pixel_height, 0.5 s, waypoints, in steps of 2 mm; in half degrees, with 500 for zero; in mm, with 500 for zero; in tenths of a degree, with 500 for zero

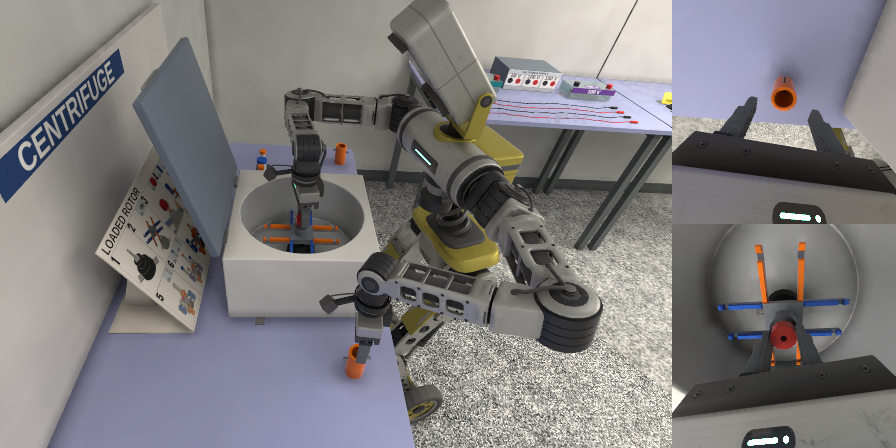R -18 664 803, 1 100 0, -26 0 97, 32. L 128 721 485, 0 100 0, 6 0 100, 72. Base. Camera 1585, 7 64 76, 99 -10 0

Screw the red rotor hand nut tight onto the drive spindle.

R301218461500623500492 L360340432 B500500500
